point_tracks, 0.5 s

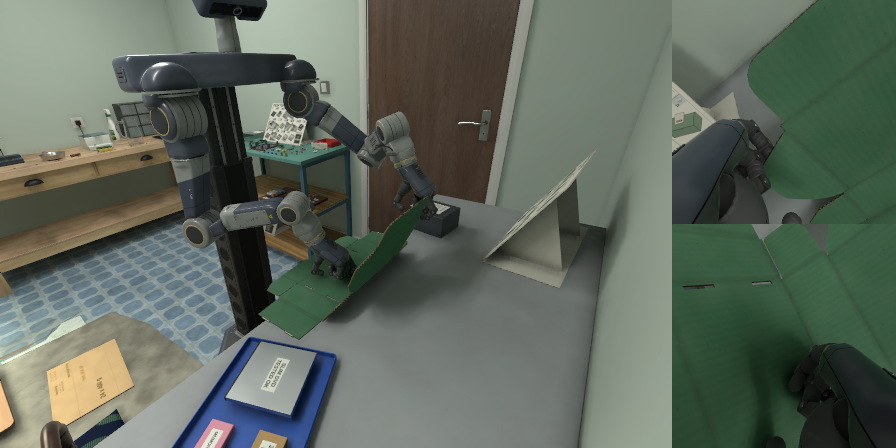R -10 151 877, -9 89 45, 99 11 -2, 30, tips 16 16 107, 16 77 107, 6 44 74, -10 41 66, -21 39 60. L 204 -22 853, -9 83 54, -78 -40 48, 30, tips 16 -16 107, 16 -79 107, 6 -43 74, -10 -40 66, -22 -39 60. Base. Camera 1305, -5 -90 -44
0: (335.6, 239.8, 0.823)
1: (322.7, 275.8, 0.877)
2: (340.3, 277.9, 0.877)
3: (0.016, 0.016, 0.107)
4: (0.016, 0.077, 0.107)
5: (0.006, 0.044, 0.074)
6: (-0.010, 0.041, 0.066)
7: (-0.021, 0.039, 0.060)
10: (420.8, 174.4, 0.788)
11: (402.0, 211.4, 0.865)
12: (418.5, 218.6, 0.841)
13: (0.016, -0.016, 0.107)
14: (0.016, -0.079, 0.107)
15: (0.006, -0.043, 0.074)
16: (-0.010, -0.040, 0.066)
17: (-0.022, -0.039, 0.060)
base: (0.000, 0.000, 0.000)

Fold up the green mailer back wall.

0: (336.2, 242.7, 0.827)
1: (320.7, 277.9, 0.881)
2: (341.0, 280.7, 0.881)
3: (0.016, 0.015, 0.107)
4: (0.014, 0.091, 0.112)
5: (0.006, 0.043, 0.073)
10: (380.1, 161.3, 0.849)
11: (368.9, 198.9, 0.921)
12: (383.4, 203.8, 0.895)
13: (0.016, -0.015, 0.107)
14: (0.016, -0.075, 0.107)
15: (0.006, -0.044, 0.075)
